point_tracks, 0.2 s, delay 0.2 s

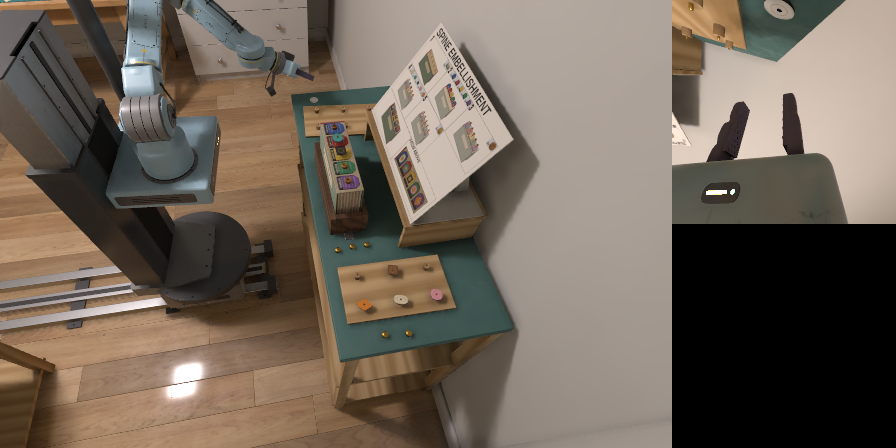R -107 -502 1266, 80 14 58, -46 -46 76, 41. Base. Camera 1670, 4 -55 -83
0: (271.3, 60.0, 1.196)
1: (307.1, 75.4, 1.242)
2: (299.8, 72.6, 1.289)
base: (0.000, 0.000, 0.000)

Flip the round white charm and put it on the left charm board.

0: (270.8, 58.8, 1.187)
1: (306.9, 73.3, 1.237)
2: (297.5, 75.4, 1.285)
